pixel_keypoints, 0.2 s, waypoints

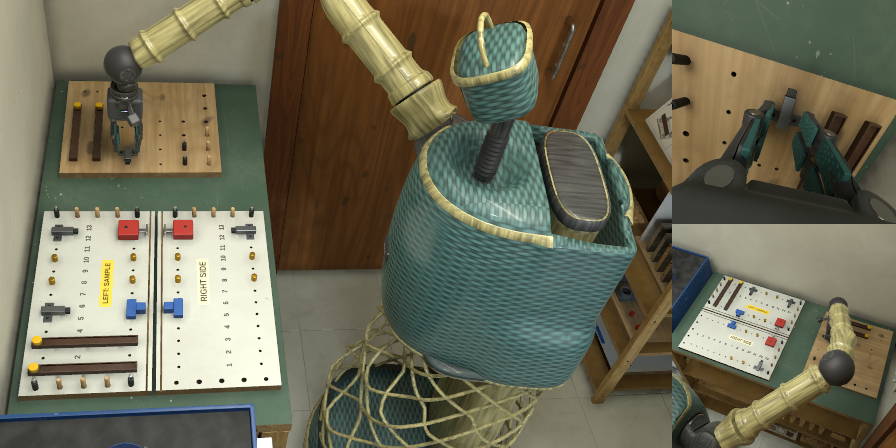R -518 -207 2054, -14 68 72, -98 1 -20, 36. Base. Camera 1472, 14 -68 -72

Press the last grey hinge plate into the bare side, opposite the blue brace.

R290323503303379503280379503 B500500500
